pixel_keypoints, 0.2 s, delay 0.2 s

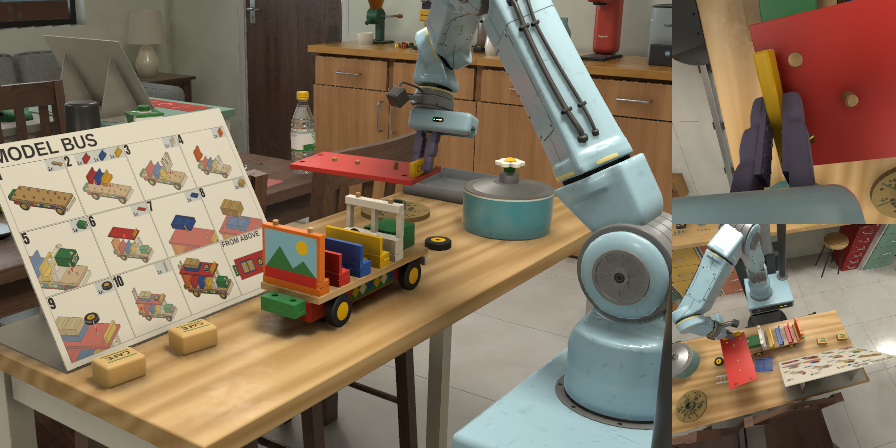R 135 -97 1426, -20 98 -5, -86 -15 48, 8. Camera 485, 0 -96 -28

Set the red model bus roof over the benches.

R591292492595402492583402484
